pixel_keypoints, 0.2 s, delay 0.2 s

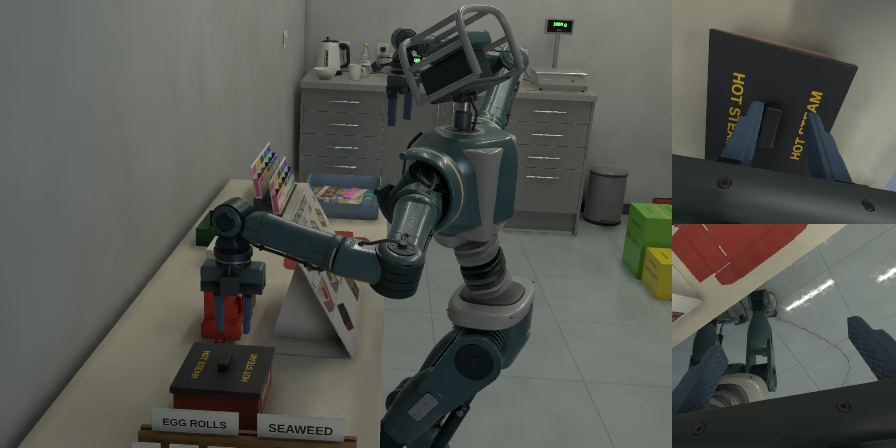R 173 -287 2159, -4 95 31, 41 -26 87, 110. L -188 186 1462, -4 95 31, 100 5 -5, 38. Base. Camera 774, 4 -95 -31

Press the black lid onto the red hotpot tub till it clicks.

R565275500 L410513536425603535395601535 B500500500
